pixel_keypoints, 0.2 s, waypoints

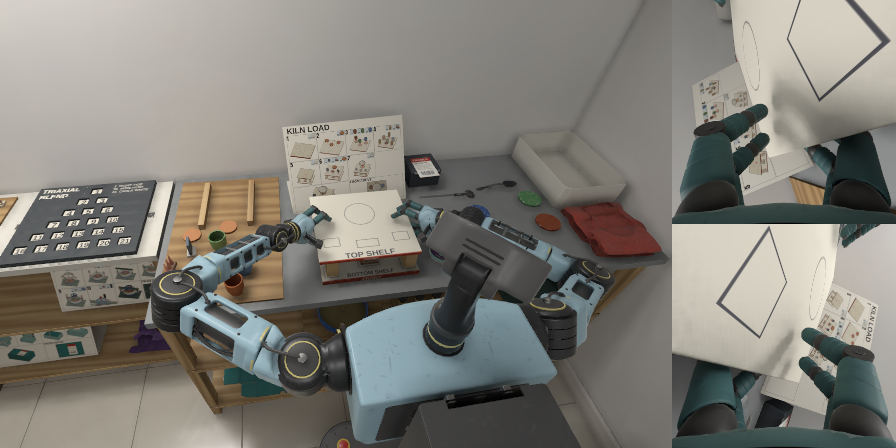R 203 -15 1162, -74 -5 67, -39 -78 -49, 35, tips 19 -26 131, 19 26 131, -19 25 131, -19 -25 131. L -46 -1 1141, 54 -17 82, -33 86 40, 34, tips 19 25 130, 19 -24 130, -19 -25 130, -19 24 131. Base. Camera 918, 2 -70 -72

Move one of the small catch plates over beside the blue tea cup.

R598488507566493505561477509t500501500i500499500m500499500r500500500 L455511492478509491482491494t500498500i500500500m500500501r500500500 B500500500
